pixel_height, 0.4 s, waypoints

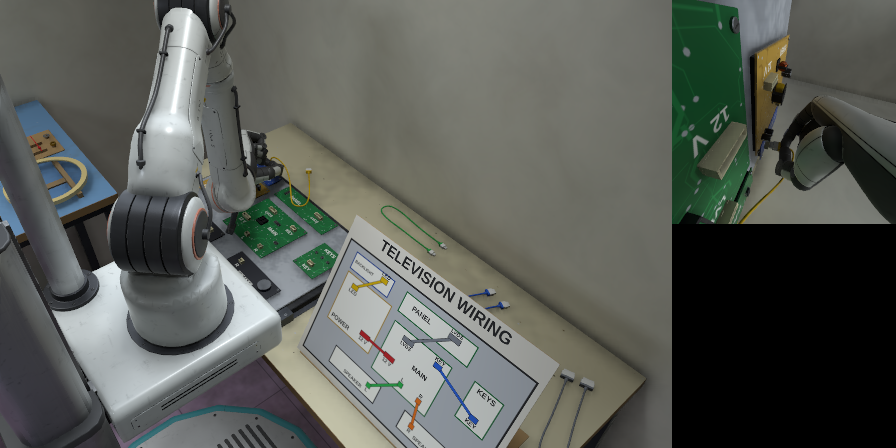R -154 897 1223, 63 42 65, -68 -9 73, 0, tips 23 58 154, 27 72 156, 9 64 89, -14 61 80, -31 60 72. Base. Camera 967, 0 67 74, 100 0 0

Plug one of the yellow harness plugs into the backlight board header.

R274160073498500499500t503510495i502491495m500500499r500501498l500501499 B500500500
